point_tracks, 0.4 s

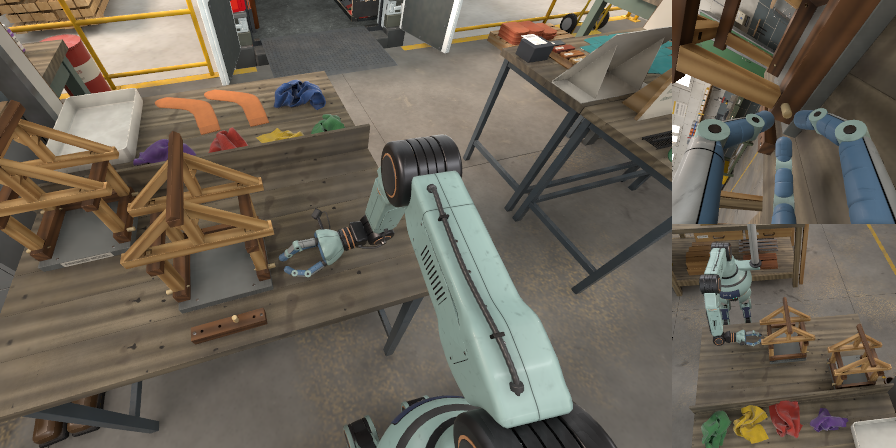R -127 96 798, -94 34 -6, 15 56 81, 24, tips 0 -20 146, 17 10 147, -17 10 147. Base. Head -17 53. Camera 1526, 0 -61 -80
0: (329.4, 243.9, 0.806)
1: (283.5, 255.9, 0.780)
2: (288.2, 263.8, 0.816)
3: (0.000, -0.020, 0.146)
4: (0.017, 0.010, 0.147)
5: (-0.017, 0.010, 0.147)
base: (0.000, 0.000, 0.000)
head: (-0.300, 0.920)

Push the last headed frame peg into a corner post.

0: (336.5, 254.4, 0.777)
1: (290.4, 271.6, 0.749)
2: (296.1, 279.8, 0.784)
4: (0.018, 0.010, 0.147)
5: (-0.018, 0.011, 0.147)
head: (-0.299, 0.920)
